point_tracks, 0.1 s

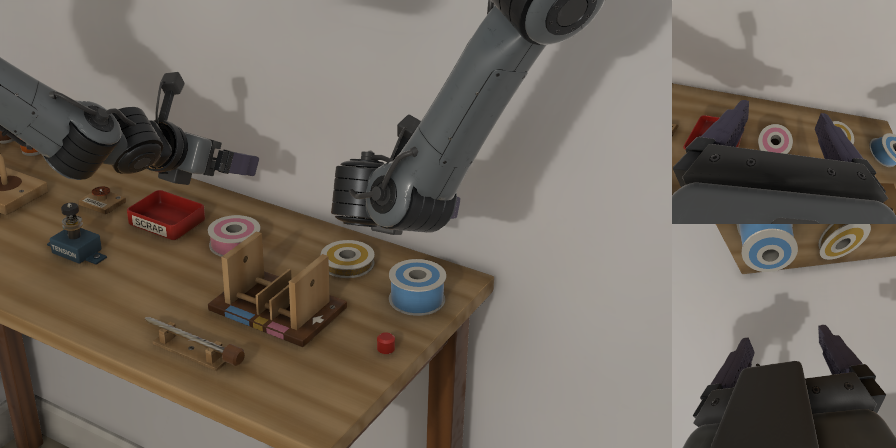R 105 -32 1487, 35 2 94, -92 -19 35, 94. L -167 -98 1632, 48 5 87, 84 27 -48, 94. Base. Camera 909, -2 -86 -51
0: (386.4, 195.1, 1.374)
1: (455.3, 206.8, 1.467)
2: (374.3, 190.8, 1.506)
10: (169.9, 146.9, 1.527)
11: (251.7, 165.2, 1.605)
12: (190.1, 146.5, 1.659)
base: (0.000, 0.000, 0.000)

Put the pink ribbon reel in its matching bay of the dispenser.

0: (386.3, 208.3, 1.384)
1: (454.7, 219.3, 1.476)
2: (374.3, 203.0, 1.516)
10: (171.2, 159.2, 1.537)
11: (252.5, 176.8, 1.615)
12: (191.2, 158.0, 1.669)
